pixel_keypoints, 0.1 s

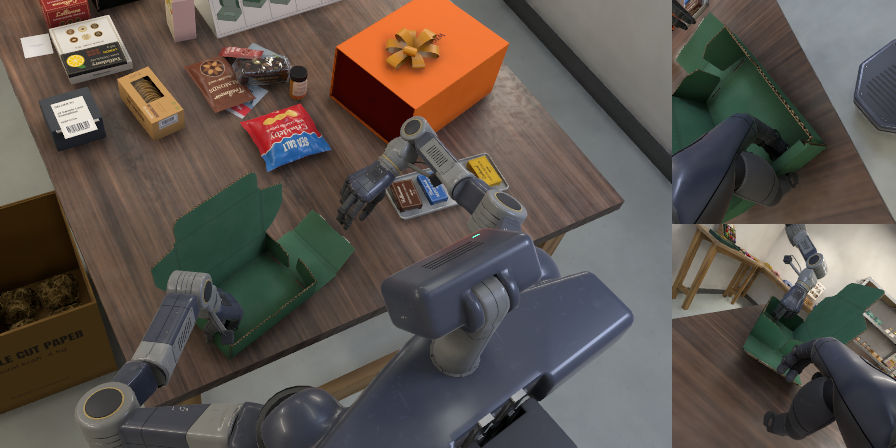R 41 -12 1765, -39 72 58, -65 23 -72, 47, tips 15 15 125, 23 78 126, 6 75 126, -10 40 66, -21 39 60. L -250 232 1617, -36 65 67, -71 28 -65, 4, tips 16 -33 124, 22 -52 122, 7 -53 121, -10 -43 56, -22 -42 51. Base. Camera 1496, 10 -56 -82

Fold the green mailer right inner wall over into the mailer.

R537444517523498514508506518t500506500i500496500m500497500r500500500l500500500 L397618506377671505383666503t504459478i498512495m498512494r500500500l500501500 B500500500
